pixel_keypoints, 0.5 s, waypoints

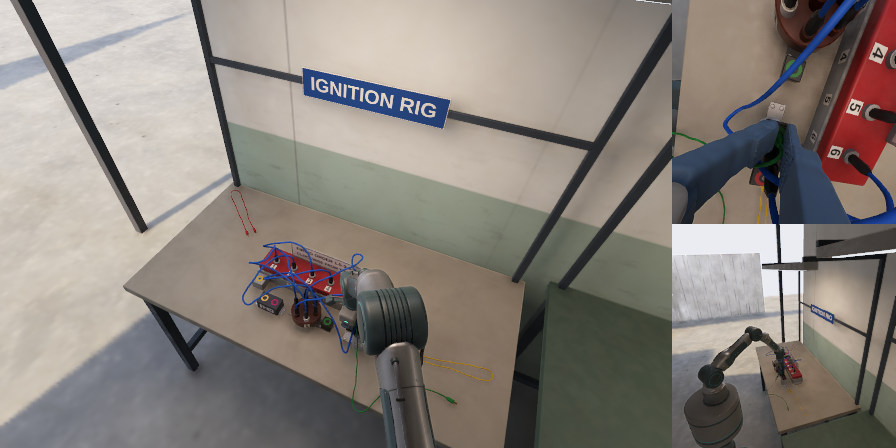R 52 314 1190, -1 61 79, 43 -71 55, 9. Base. Camera 1179, 2 -70 -71

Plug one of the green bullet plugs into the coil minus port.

R517618499514646501516638497 B500500500
